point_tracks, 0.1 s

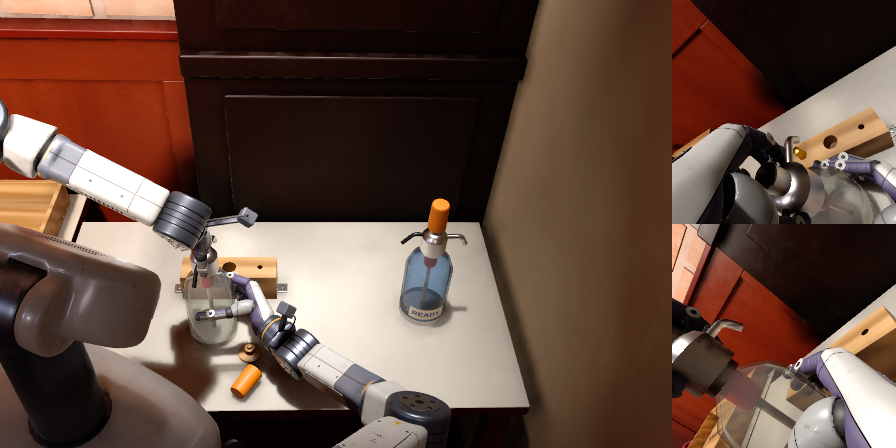R -247 137 1317, -99 -10 6, 11 -69 72, 92, tips 16 -9 124, 21 101 126, 4 94 127, -12 94 123, -28 104 102. L -250 64 1243, -4 73 69, 20 68 -71, 43, tips 18 -18 124, 23 -77 125, 6 -73 124, -10 -40 62, -21 -39 57. Base. Camera 1884, 4 -73 -69
0: (269.1, 299.6, 1.310)
1: (201.1, 315.3, 1.277)
2: (215.4, 271.8, 1.357)
3: (0.016, -0.009, 0.124)
4: (0.021, 0.101, 0.126)
5: (0.004, 0.094, 0.127)
6: (-0.012, 0.094, 0.123)
7: (-0.028, 0.104, 0.102)
10: (192.7, 209.3, 1.161)
11: (200.6, 269.8, 1.221)
12: (198.6, 245.6, 1.265)
13: (0.018, -0.018, 0.124)
14: (0.023, -0.077, 0.125)
15: (0.006, -0.073, 0.124)
16: (-0.010, -0.040, 0.062)
17: (-0.021, -0.039, 0.057)
base: (0.000, 0.000, 0.000)

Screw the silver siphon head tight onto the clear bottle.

0: (268.9, 299.2, 1.311)
1: (202.0, 312.1, 1.283)
2: (214.2, 274.6, 1.353)
3: (0.017, 0.015, 0.127)
4: (0.020, 0.092, 0.127)
5: (0.004, 0.086, 0.127)
6: (-0.012, 0.090, 0.123)
7: (-0.029, 0.105, 0.102)
10: (192.4, 209.1, 1.163)
11: (196.4, 266.7, 1.228)
12: (202.3, 248.1, 1.262)
13: (0.016, -0.022, 0.123)
14: (0.023, -0.069, 0.124)
15: (0.006, -0.067, 0.124)
16: (-0.010, -0.040, 0.059)
17: (-0.020, -0.039, 0.055)
